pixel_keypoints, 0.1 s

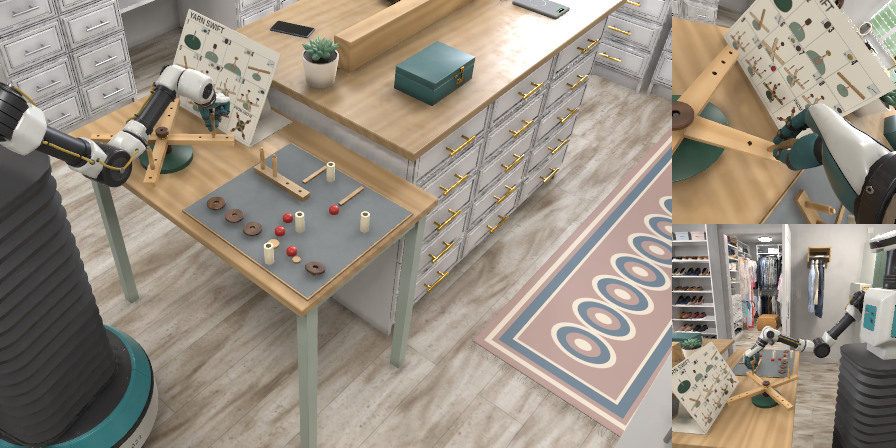R -361 -289 1994, -2 73 69, 20 -67 71, 4, tips 16 36 125, 24 54 126, 6 57 126, -10 42 58, -22 41 53. Base. Camera 2088, 2 -73 -69

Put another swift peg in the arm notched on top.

R372299501375354502377349499t501508498i499496499m500496498r500500500l500500500 B500500500
